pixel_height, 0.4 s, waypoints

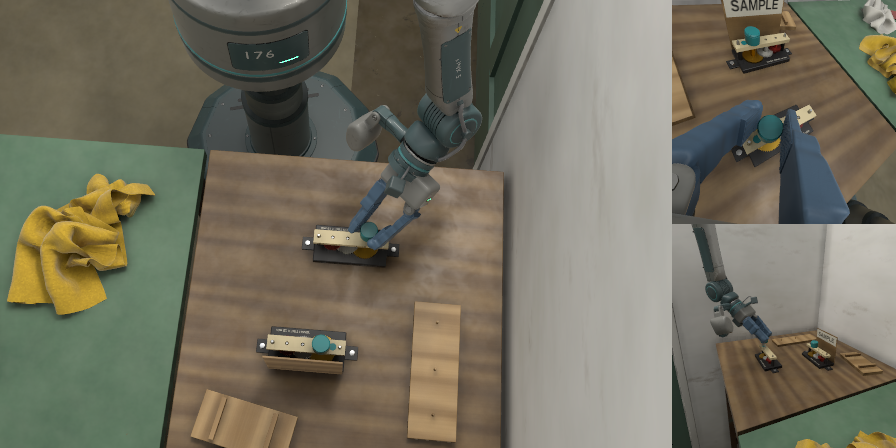R 39 1221 417, -54 68 -49, -68 -1 73, 28. Base. Camera 1315, 0 94 33, 100 0 0

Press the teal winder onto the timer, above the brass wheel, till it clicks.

R358226094500500500489 B500500500
